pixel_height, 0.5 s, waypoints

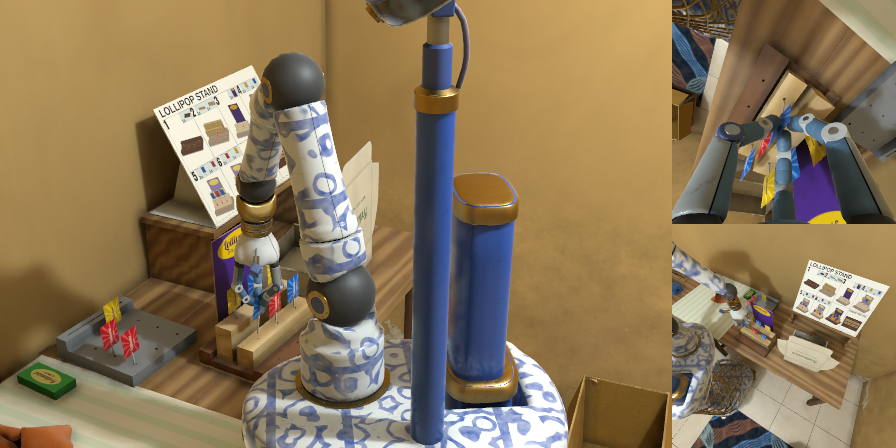R -159 873 1507, -3 100 4, -89 -5 45, 8, tips 0 -14 147, 10 6 145, -9 5 145. Base. Camera 1038, 0 43 90, 100 0 0

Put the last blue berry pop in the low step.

R256301157502497499492t500511495i495491496m499495499 B500500500
